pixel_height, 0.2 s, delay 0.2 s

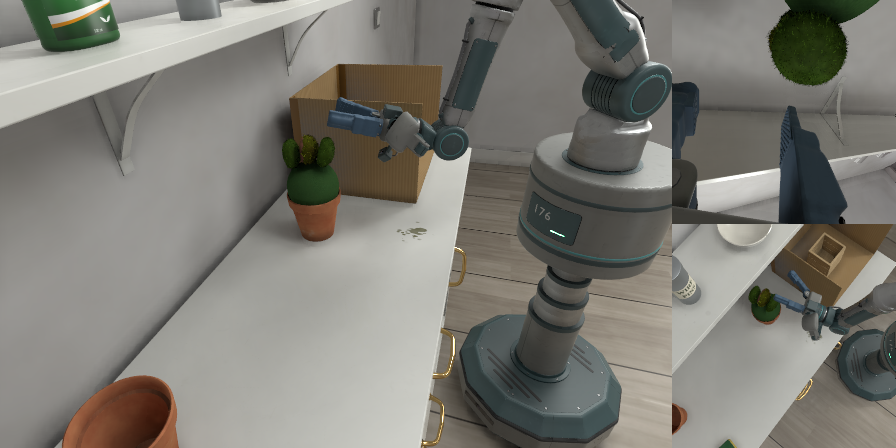R -21 278 811, -97 -24 -1, 1 -2 -100, 90. Camera 563, -3 56 83, 100 6 0

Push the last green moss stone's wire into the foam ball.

R362096329500500500500
